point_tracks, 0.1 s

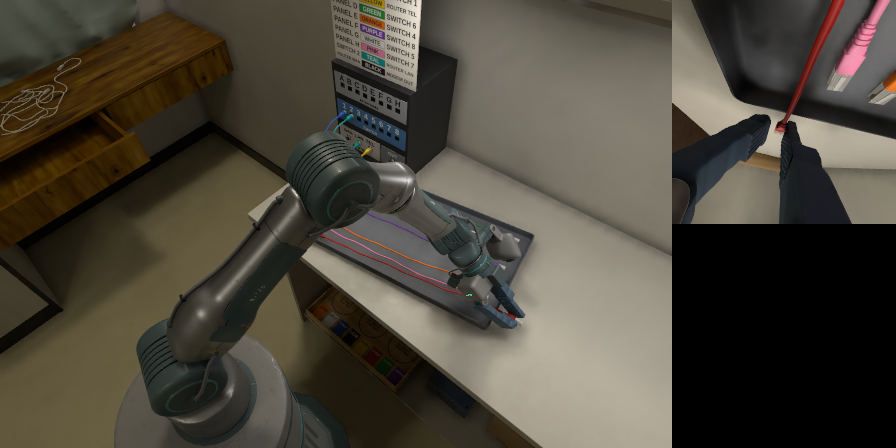R 391 198 944, 64 73 22, 61 -66 44, 19. Base. Camera 1681, -9 -63 -77
0: (482.6, 274.8, 0.917)
1: (510.0, 320.3, 0.935)
2: (517.4, 307.0, 0.952)
base: (0.000, 0.000, 0.000)

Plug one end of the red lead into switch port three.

0: (487.4, 273.5, 0.912)
1: (508.4, 320.1, 0.939)
2: (515.7, 307.3, 0.957)
